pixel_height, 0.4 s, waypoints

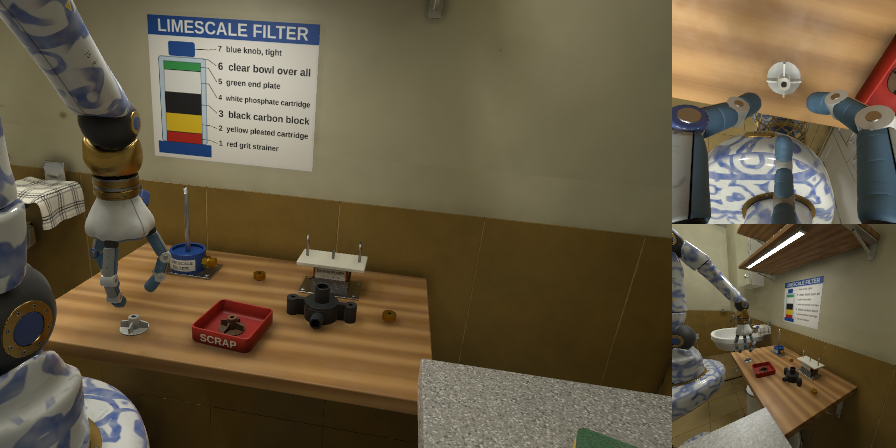R -296 333 625, 0 100 4, 89 2 -45, 46, tips 0 -31 146, 27 15 146, -27 15 146. Base. Camera 414, 2 32 95, 100 -7 0

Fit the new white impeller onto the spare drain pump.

R133311031494478500500t500501500i500500500m500499500 B500500500
